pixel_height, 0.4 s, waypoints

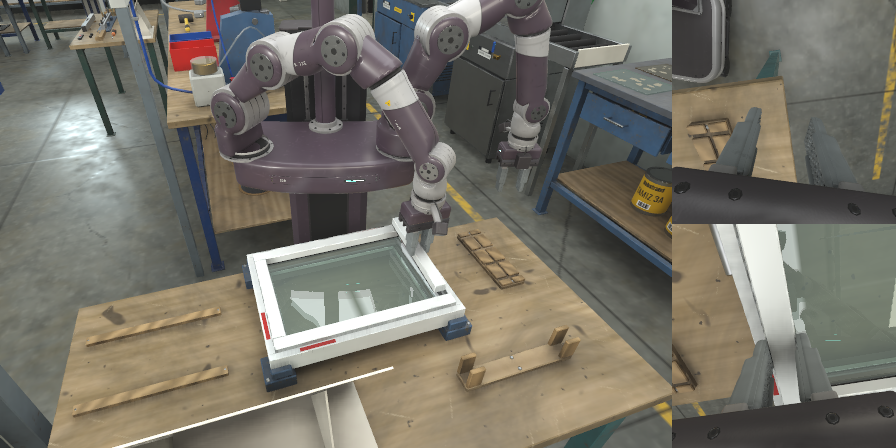R 177 623 718, -3 100 6, -95 -1 -30, 25. L 465 622 967, 1 100 1, 100 -1 -1, 44. Base. Camera 741, -1 61 79, 100 1 0

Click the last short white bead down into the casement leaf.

R420254102496500497475 L508184119 B500500500
